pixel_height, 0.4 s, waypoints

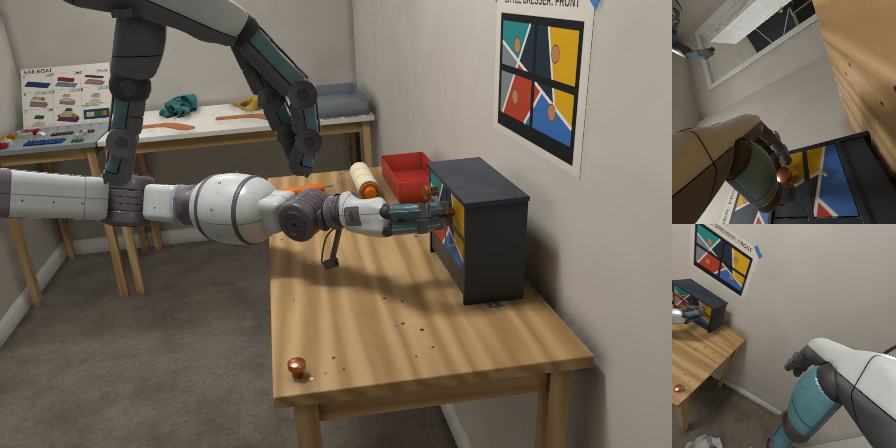R -110 122 458, 0 100 0, 99 0 10, 119, tips 21 -14 152, 30 130 154, 6 130 155. L 147 384 953, 99 0 11, -10 34 93, 28, tips 21 -34 153, 33 -83 154, 9 -82 154. Base. Camera 536, -3 38 93, 100 7 0

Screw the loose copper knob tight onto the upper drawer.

R208156414t500500500 L436213152501500501491t500498500i500505501m500503499 B500500500
